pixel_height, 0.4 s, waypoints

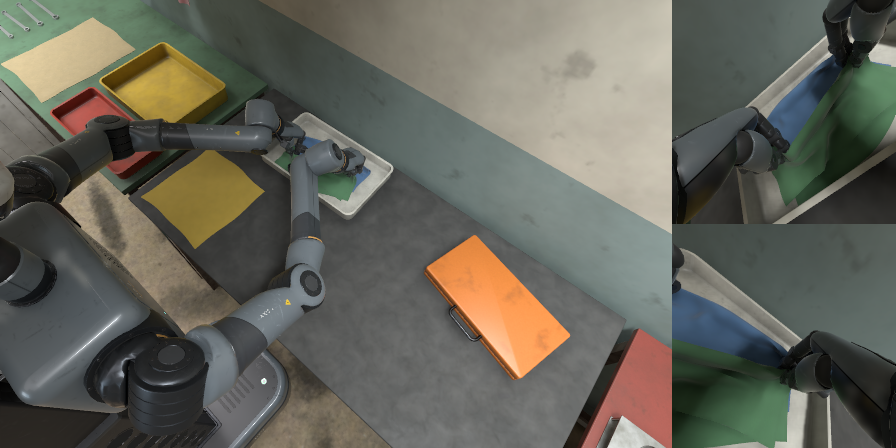R 34 937 683, 1 100 -1, 66 0 75, 0, tips 14 54 121, 25 63 126, 6 70 122, -14 43 56. L -133 938 759, -11 99 -12, -65 -16 -74, 0, tips 9 -53 120, 24 -52 125, 6 -71 122, -14 -43 56. Base. Camera 977, 0 88 48, 100 0 0

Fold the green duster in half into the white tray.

R347173041501500499509t503477503i500503499m500496502r500500507 L292153040500500499510t507523503i501488499m500504503r500503508 B500500500
